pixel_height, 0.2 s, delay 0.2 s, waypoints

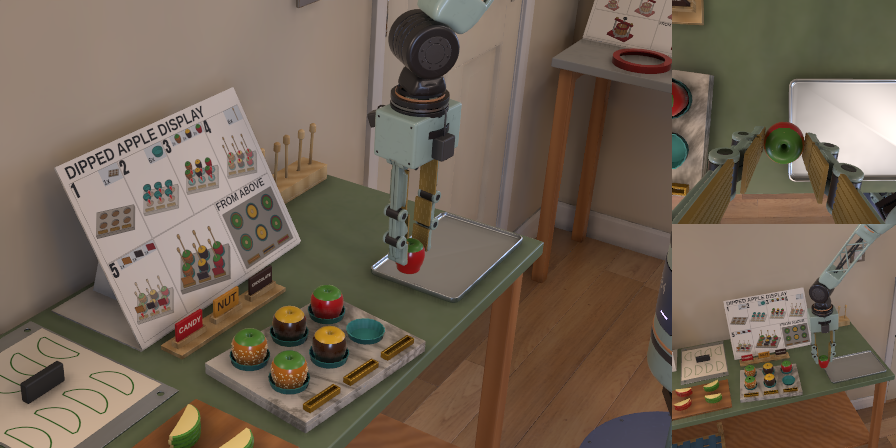R 148 823 1502, 1 100 2, 66 -2 75, 50. Base. Camera 918, 1 47 88, 100 -3 0

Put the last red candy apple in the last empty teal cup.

R386264103498499501492 B500500500
